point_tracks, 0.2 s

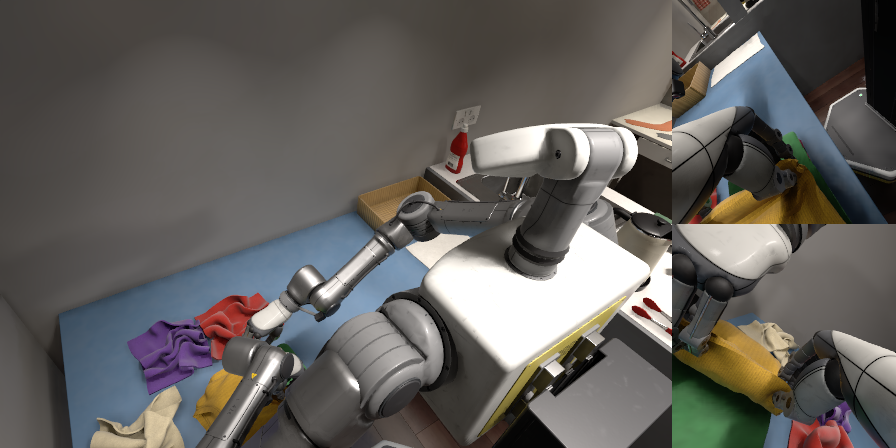R -208 343 1081, -31 82 47, -76 9 -65, 2, tips 18 45 132, 24 64 135, 7 63 136, -11 57 132. L -125 421 997, -16 80 58, -80 24 -55, 4, tips 17 -40 134, 27 -59 135, 7 -62 135, -12 -57 133. Base. Camera 1081, 5 -75 -66
0: (268.6, 317.9, 1.024)
1: (261.9, 348.3, 1.088)
2: (254.7, 350.7, 1.074)
3: (0.018, 0.045, 0.132)
4: (0.024, 0.064, 0.135)
5: (0.007, 0.063, 0.136)
6: (-0.011, 0.057, 0.132)
10: (289.4, 363.1, 0.927)
11: (280.6, 393.8, 0.990)
12: (289.0, 389.2, 1.003)
13: (0.017, -0.040, 0.134)
14: (0.027, -0.059, 0.135)
15: (0.007, -0.062, 0.135)
16: (-0.012, -0.057, 0.133)
base: (0.000, 0.000, 0.000)

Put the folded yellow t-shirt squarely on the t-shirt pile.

0: (275.9, 317.2, 1.043)
1: (268.9, 347.2, 1.107)
2: (262.6, 349.4, 1.094)
3: (0.020, 0.065, 0.123)
4: (0.022, 0.048, 0.129)
5: (0.006, 0.054, 0.131)
10: (299.2, 360.8, 0.948)
11: (288.9, 391.1, 1.010)
12: (295.6, 387.5, 1.021)
13: (0.020, -0.068, 0.122)
14: (0.022, -0.045, 0.129)
15: (0.006, -0.053, 0.131)
16: (-0.011, -0.055, 0.132)
